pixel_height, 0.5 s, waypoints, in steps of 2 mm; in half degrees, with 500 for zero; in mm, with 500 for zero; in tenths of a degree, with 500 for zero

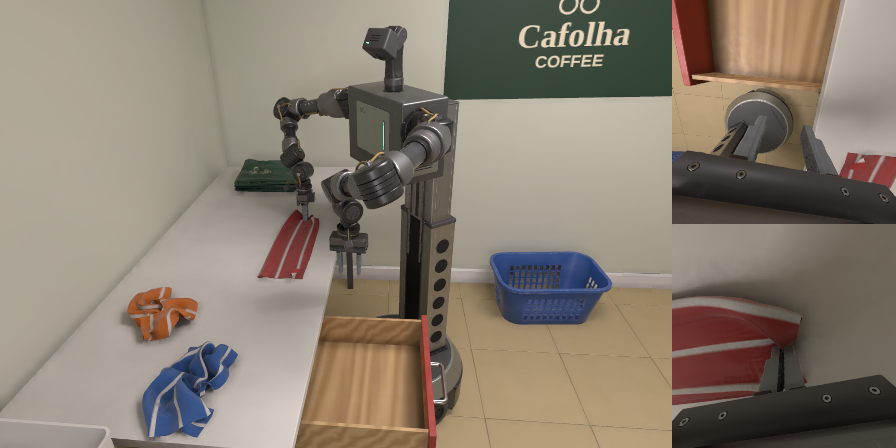R -173 909 1827, -2 100 -10, 14 10 99, 4. L 9 791 1219, 0 100 0, -97 0 24, 46. Base. Camera 1723, -2 46 89, 100 4 0

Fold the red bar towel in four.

R304216410499500499502 L349268466 B500500500
